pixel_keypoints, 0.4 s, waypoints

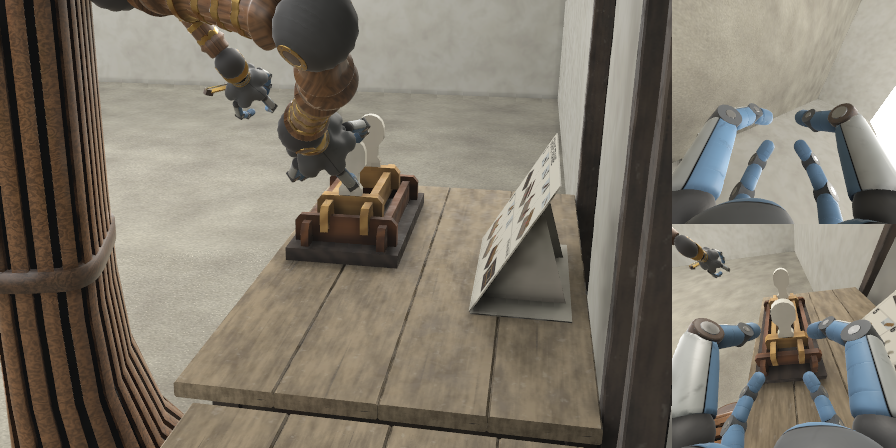R -5 -141 1795, 19 7 98, 55 82 -17, 96, tips 0 -58 179, 57 0 179, 0 58 179, -58 0 178. L -233 -367 2651, 19 23 96, -81 -52 28, 51, tips 0 35 179, 36 0 179, 0 -36 179, -35 0 179. Base. Camera 1500, 0 -94 -33

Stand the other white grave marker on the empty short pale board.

done
